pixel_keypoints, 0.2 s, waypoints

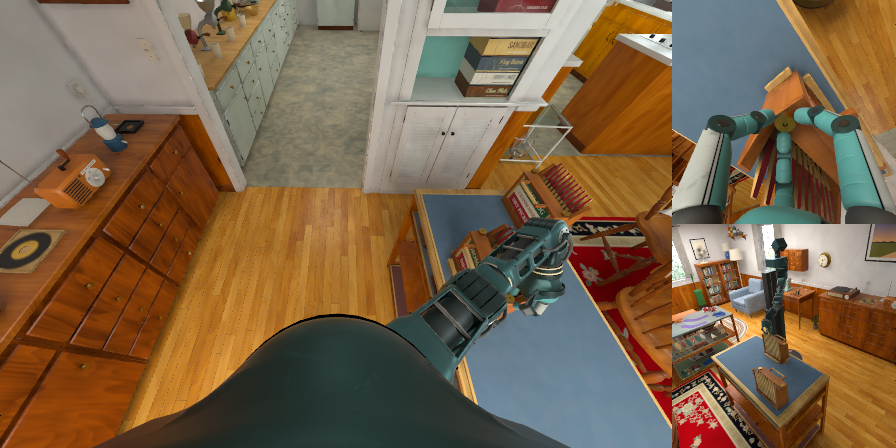R 498 209 667, 6 59 81, -33 -75 57, 27, tips 0 -21 152, 20 12 152, -18 11 152. Base. Camera 1726, 0 -59 -81

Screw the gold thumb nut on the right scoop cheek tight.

R700585499680617504667600495t500503501i497498501m502499501 B500500500
